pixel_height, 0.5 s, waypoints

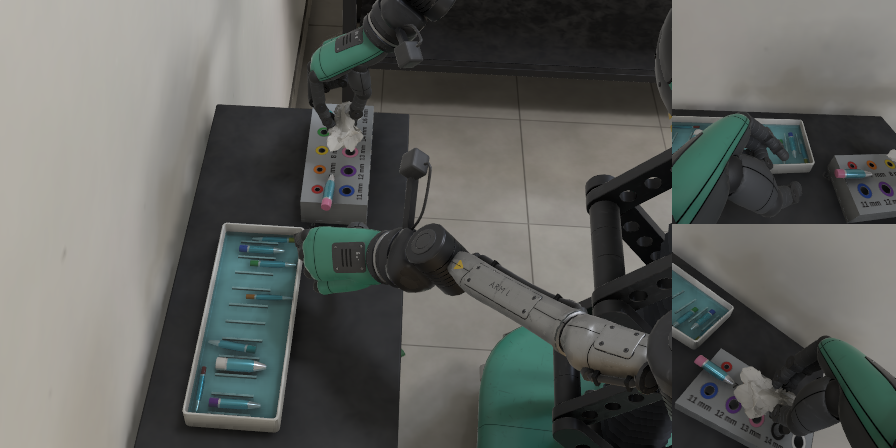R 2 852 940, -1 100 -5, -100 -1 5, 9, tips 12 28 125, 25 53 126, 8 51 127, -10 43 56, -22 42 51. L -8 871 743, -7 70 71, 99 0 10, 16, tips 15 -25 124, 15 -68 126, 6 -44 74, -10 -40 66, -21 -39 59. Base. Camera 960, 0 75 66, 100 0 0

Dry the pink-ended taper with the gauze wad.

R332138102501501500491t504520495i498493497m497490494r499500501l500500500 L328237089500500500501t500500500i500500500m500501500r500500500l500500500 B501500500
